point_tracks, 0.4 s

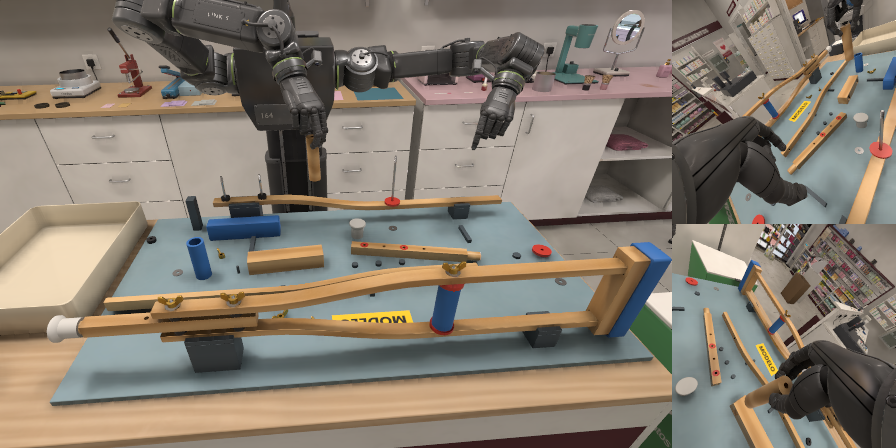R -46 -164 730, 1 83 56, 51 47 -72, 16, tips 13 26 104, 20 54 104, 5 55 105, -8 36 47, -19 35 42. L 312 -185 826, -21 79 57, 38 -47 80, 32, tips 13 -8 105, 13 -69 105, 5 -37 62, -8 -34 55, -18 -33 50. Base. Camera 551, -1 -83 -55
0: (308.3, 74.8, 0.663)
1: (307.2, 136.4, 0.743)
2: (315.7, 142.1, 0.717)
3: (0.013, 0.026, 0.104)
4: (0.020, 0.054, 0.104)
5: (0.005, 0.055, 0.105)
6: (-0.008, 0.036, 0.047)
7: (-0.019, 0.035, 0.042)
10: (500.5, 85.3, 0.757)
11: (476.4, 136.3, 0.846)
12: (474.5, 143.2, 0.805)
13: (0.013, -0.008, 0.105)
14: (0.013, -0.069, 0.105)
15: (0.005, -0.037, 0.062)
16: (-0.008, -0.034, 0.055)
17: (-0.018, -0.033, 0.050)
base: (0.000, 0.000, 0.000)

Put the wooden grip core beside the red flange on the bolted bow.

0: (332.1, 67.9, 0.685)
1: (329.7, 129.6, 0.758)
2: (336.7, 132.3, 0.745)
3: (0.014, 0.035, 0.101)
4: (0.019, 0.050, 0.104)
5: (0.005, 0.050, 0.103)
7: (-0.018, 0.035, 0.043)
10: (514.5, 81.0, 0.739)
11: (496.0, 134.7, 0.827)
12: (490.8, 141.5, 0.789)
16: (-0.008, -0.034, 0.056)
